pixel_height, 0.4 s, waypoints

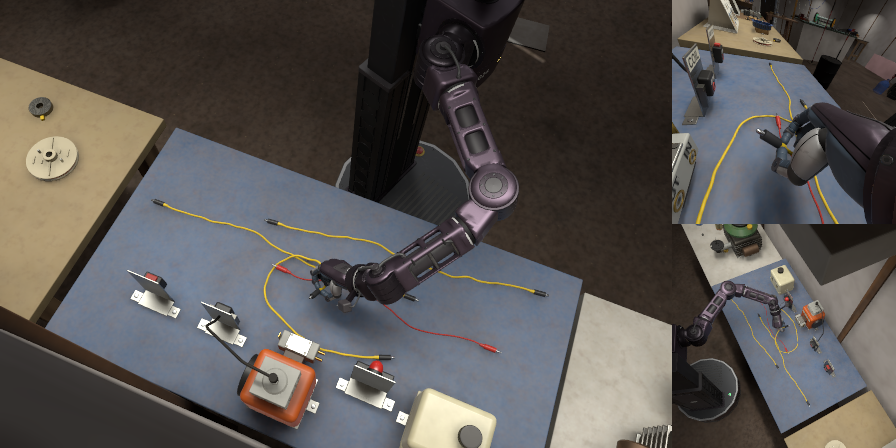R -12 1112 352, -37 90 -24, -55 0 83, 0, tips 14 30 90, 16 46 91, 6 37 56, -8 35 49, -18 35 44. Base. Camera 1197, 2 91 42, 100 -2 0

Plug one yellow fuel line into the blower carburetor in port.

R312297075501464498500t501503499i500497498m500500501r500500500l500500500
